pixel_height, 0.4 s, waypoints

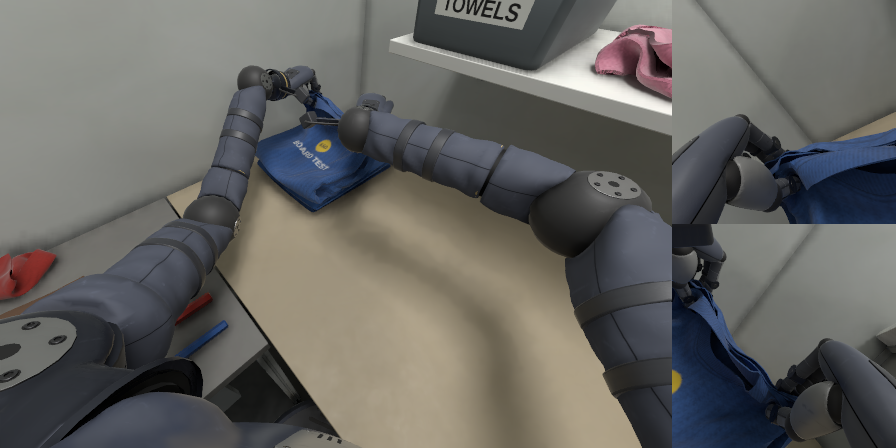R 75 322 594, 15 83 54, 21 -56 80, 3, tips 17 33 125, 21 52 126, 2 49 125, -12 44 120, -27 87 110. L -61 323 753, 29 82 49, -42 57 -71, 4, tips 17 -37 125, 23 -57 127, 4 -54 126, -12 -46 121, -28 -49 110. Base. Head 20 49. Camera 489, 0 75 66, 100 0 0

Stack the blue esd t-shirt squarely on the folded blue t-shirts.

R373136130500506500498t502536483i497477489m503491495r500499500l500501499 L321109130500495500496t502463481i496524489m501511494r500504498l500499500 B500500500 E499500
